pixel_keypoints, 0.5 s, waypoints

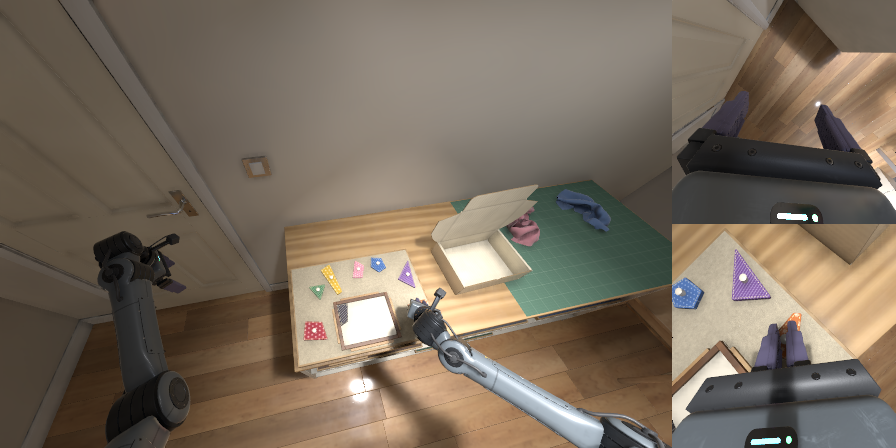R 303 288 809, 24 2 97, 92 32 -24, 13. L -521 168 721, 1 51 86, 63 66 -40, 94. Camera 898, 0 -60 -80

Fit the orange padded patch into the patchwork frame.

R574637489557616488563615501 L311556500
